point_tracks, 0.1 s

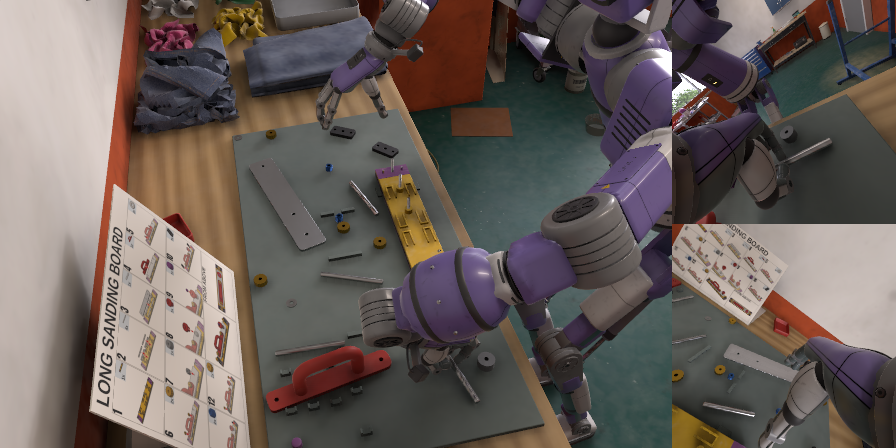R 36 -210 1246, 7 72 69, -98 18 -10, 96, tips 15 -12 123, 21 106 124, 4 106 125, -13 107 122. L 191 231 1037, 13 69 71, -87 42 -25, 0, tips 17 -35 106, 19 -55 108, 6 -43 66, -10 -41 59. Base. Camera 915, -7 -71 -70
0: (350.2, 62.6, 1.163)
1: (381.7, 112.0, 1.252)
2: (324.5, 121.8, 1.240)
3: (0.015, -0.012, 0.123)
4: (0.021, 0.106, 0.124)
5: (0.004, 0.106, 0.125)
6: (-0.013, 0.107, 0.122)
10: (451.4, 321.1, 0.951)
11: (446.1, 366.0, 1.034)
12: (456.1, 360.3, 1.039)
13: (0.017, -0.035, 0.106)
14: (0.019, -0.055, 0.108)
15: (0.006, -0.043, 0.066)
16: (-0.010, -0.041, 0.059)
base: (0.000, 0.000, 0.000)

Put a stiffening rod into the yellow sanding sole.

0: (350.1, 62.7, 1.163)
1: (381.6, 112.0, 1.252)
2: (324.4, 121.9, 1.241)
10: (451.9, 312.1, 0.937)
11: (446.5, 358.3, 1.020)
12: (456.7, 352.5, 1.025)
13: (0.018, -0.040, 0.105)
14: (0.020, -0.050, 0.106)
15: (0.006, -0.043, 0.064)
16: (-0.010, -0.042, 0.056)
